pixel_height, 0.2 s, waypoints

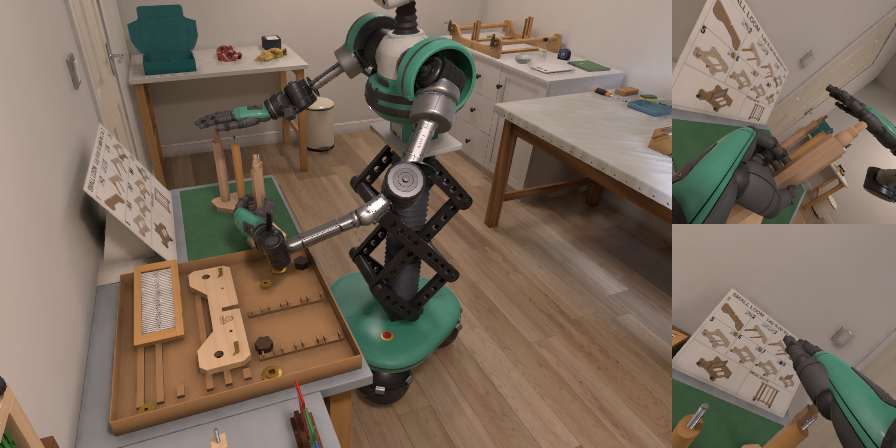R -282 513 1196, -46 88 -8, -87 -47 -15, 29, tips 56 104 74, 27 143 97, 5 153 102, -18 145 98, -39 121 88. L -203 610 1064, 18 1 98, 98 0 -18, 24, tips 15 -27 124, 21 -66 126, 4 -66 125, -13 -65 122, -28 -62 109. Base. Camera 750, 0 54 84, 100 0 0

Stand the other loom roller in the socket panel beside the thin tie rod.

R232144237t500500500i500500500r500500500l499502497 L258201135500500500486t501476492i499514496m500507498r501504499l500500499 B500500500
